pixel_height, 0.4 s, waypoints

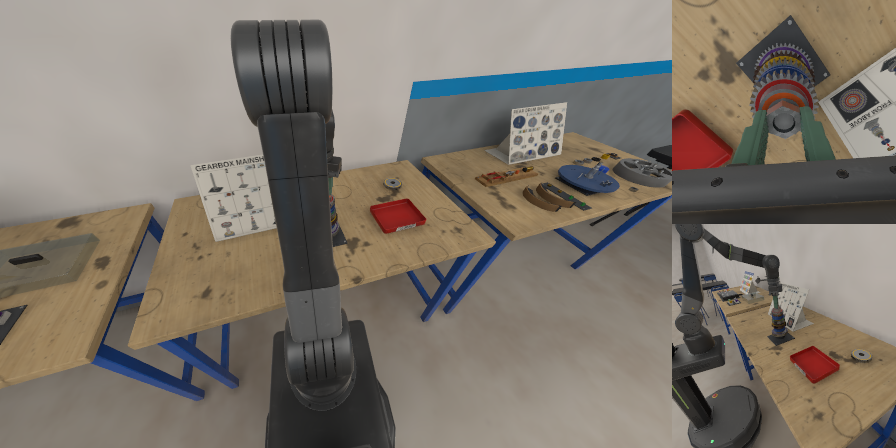R -41 458 629, 0 100 0, -96 0 27, 29. Camera 688, 0 70 71, 100 0 0

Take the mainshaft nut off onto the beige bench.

R323189230500500500512
